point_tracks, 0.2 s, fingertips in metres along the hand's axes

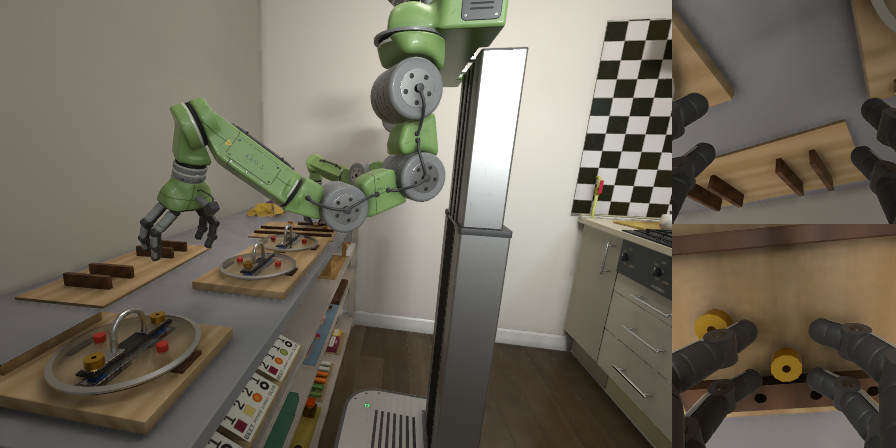R -95 -14 1465, -3 98 21, -99 -6 14, 31, tips 19 -24 146, 18 24 146, -18 23 147, -18 -24 146. L -326 41 668, -31 87 39, -57 16 -81, 96, tips 18 56 146, 18 -56 146, -18 -55 147, -18 56 147. Base. Camera 344, 3 -98 -22
0: (314.5, 193.7, 1.440)
1: (319.7, 220.2, 1.461)
2: (308.7, 219.6, 1.469)
3 thumb: (0.019, -0.024, 0.146)
4 index: (0.018, 0.024, 0.146)
5 middle: (-0.018, 0.023, 0.147)
6 ring: (-0.018, -0.024, 0.146)
10: (185.9, 190.4, 0.621)
11: (149.8, 248.9, 0.621)
12: (203.5, 237.2, 0.715)
13 thumb: (0.018, 0.056, 0.146)
14 index: (0.018, -0.056, 0.146)
15 middle: (-0.018, -0.055, 0.147)
16 ring: (-0.018, 0.056, 0.147)
base: (0.000, 0.000, 0.000)

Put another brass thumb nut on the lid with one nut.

0: (314.5, 196.6, 1.442)
1: (319.6, 223.0, 1.464)
2: (308.7, 222.4, 1.472)
4 index: (0.018, 0.023, 0.146)
6 ring: (-0.018, -0.024, 0.147)
10: (185.8, 190.4, 0.621)
11: (149.7, 249.0, 0.621)
12: (203.5, 237.2, 0.715)
15 middle: (-0.018, -0.056, 0.147)
16 ring: (-0.018, 0.055, 0.147)
